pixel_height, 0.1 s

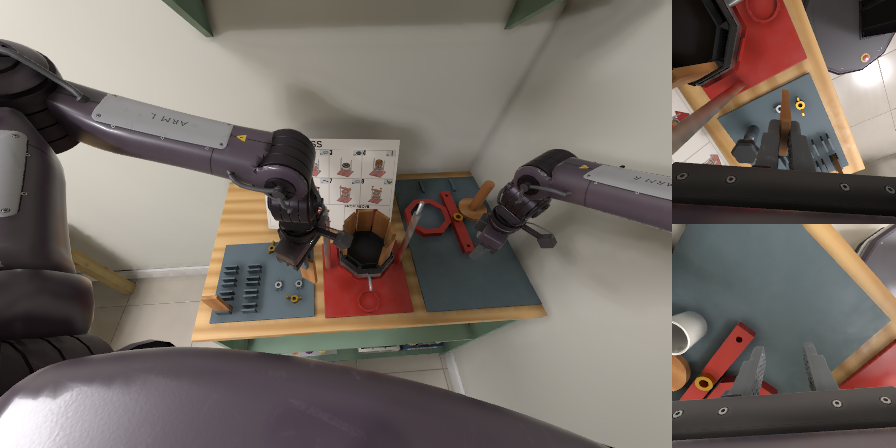R 387 601 341, 0 100 0, -65 0 -76, 40. L -68 513 261, -1 100 0, -47 0 -88, 9. Base. Head 11 54. Camera 730, 0 82 58, 100 0 0

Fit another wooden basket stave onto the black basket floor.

R478248129 L330254228500513499491 B500500500
